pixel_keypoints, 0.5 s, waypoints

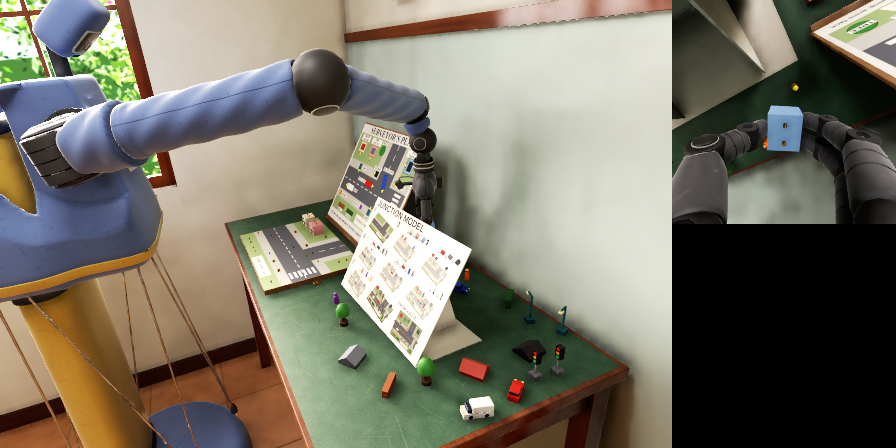R 275 5 1279, 12 91 40, 13 -42 90, 37, tips 0 -30 176, 15 30 178, -15 30 178. Base. Camera 702, -10 -91 -39

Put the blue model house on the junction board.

R559397513563457515560450505t500510497i500493498m500493498 B499500500
